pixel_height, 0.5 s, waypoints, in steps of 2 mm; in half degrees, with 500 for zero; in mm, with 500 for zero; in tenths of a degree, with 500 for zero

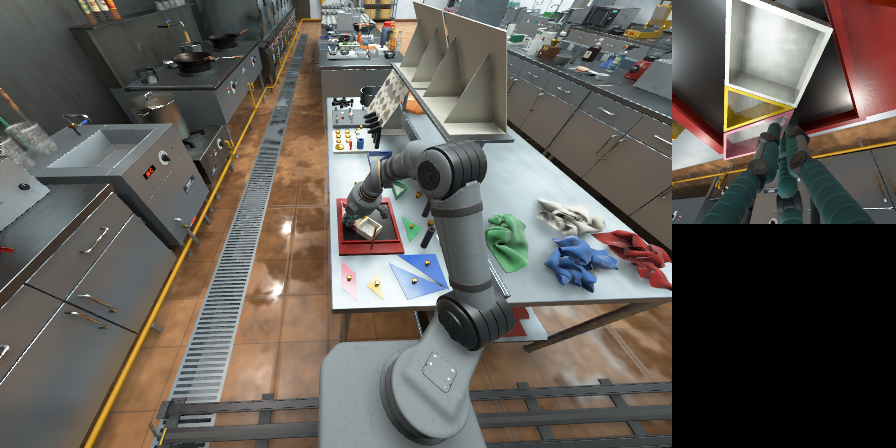R 45 645 587, -27 93 26, 25 33 -91, 8. Base. Camera 1512, 0 75 66, 100 0 0

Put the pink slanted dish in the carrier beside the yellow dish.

R347220433500500500515 B500501500
